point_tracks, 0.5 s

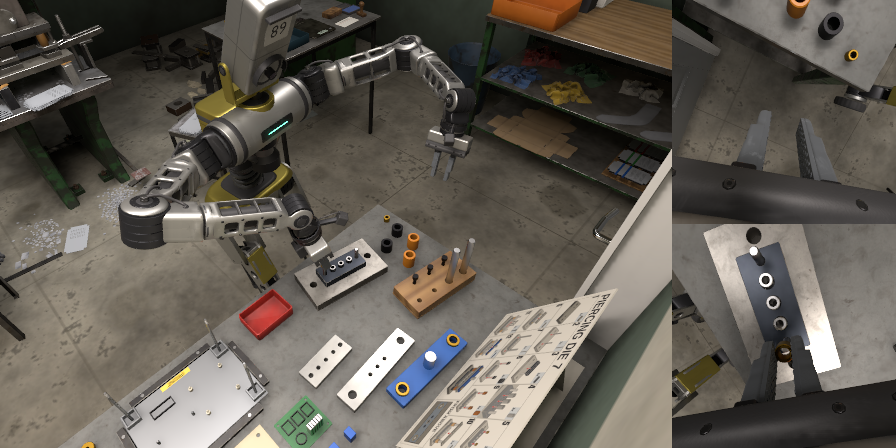R -30 93 1067, 26 57 78, 47 63 -62, 16. L 293 -141 1211, -11 83 55, -85 -37 38, 27. Base. Camera 935, -3 -69 -73
0: (307.9, 233.8, 0.973)
1: (319.7, 255.5, 1.078)
2: (326.2, 265.4, 1.056)
10: (450.3, 132.6, 1.144)
11: (431.4, 170.1, 1.220)
12: (447.1, 175.6, 1.202)
base: (0.000, 0.000, 0.000)

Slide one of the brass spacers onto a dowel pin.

0: (308.1, 235.5, 0.977)
1: (320.5, 258.0, 1.080)
2: (325.6, 265.8, 1.062)
